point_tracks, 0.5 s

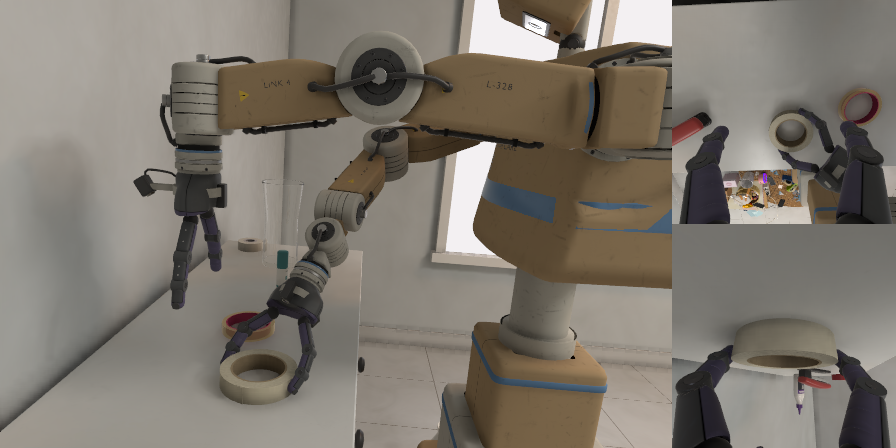R -111 215 698, -41 78 -48, 86 16 -48, 106, tips 0 -61 146, 0 62 147. L -189 75 655, -6 98 21, 7 -21 98, 126, tips 0 75 146, 0 -74 147. Camera 384, 6 -98 -21
0: (296.1, 299.2, 0.756)
1: (227.4, 356.3, 0.729)
2: (294.7, 382.5, 0.668)
3: (0.000, -0.061, 0.146)
4: (0.000, 0.062, 0.147)
10: (198.0, 191.2, 0.629)
11: (214.7, 261.9, 0.726)
12: (177.5, 296.2, 0.583)
13: (0.000, 0.075, 0.146)
14: (0.000, -0.074, 0.147)

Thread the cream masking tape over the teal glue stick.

0: (296.2, 299.1, 0.756)
1: (232.0, 357.9, 0.724)
2: (289.3, 380.2, 0.673)
3: (0.000, -0.033, 0.147)
4: (0.000, 0.020, 0.146)
10: (198.0, 191.1, 0.629)
11: (214.7, 261.9, 0.726)
12: (177.4, 296.2, 0.583)
